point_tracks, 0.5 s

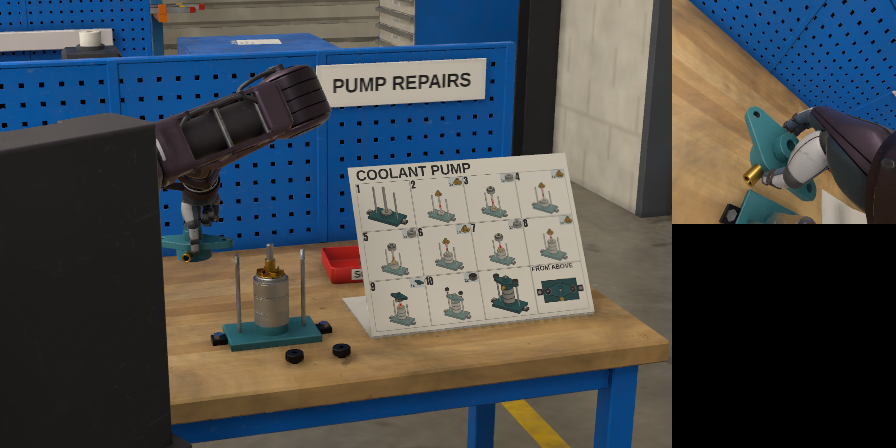R -241 30 1765, 1 96 29, -17 -29 94, 52, tips 13 7 105, 21 72 105, 5 71 105, -8 35 47, -18 34 43. Base. Camera 712, 0 -96 -30
0: (189.8, 172.5, 1.730)
1: (194.2, 247.4, 1.731)
2: (192.6, 234.5, 1.799)
3: (0.013, 0.007, 0.105)
4: (0.021, 0.072, 0.105)
5: (0.005, 0.071, 0.105)
6: (-0.008, 0.035, 0.047)
7: (-0.018, 0.034, 0.043)
base: (0.000, 0.000, 0.000)

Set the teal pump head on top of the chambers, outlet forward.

0: (244.3, 141.5, 1.691)
1: (253.8, 216.3, 1.702)
2: (239.8, 207.8, 1.750)
3: (0.016, 0.046, 0.094)
4: (0.018, 0.052, 0.102)
5: (0.005, 0.052, 0.100)
6: (-0.008, 0.034, 0.048)
7: (-0.018, 0.033, 0.044)
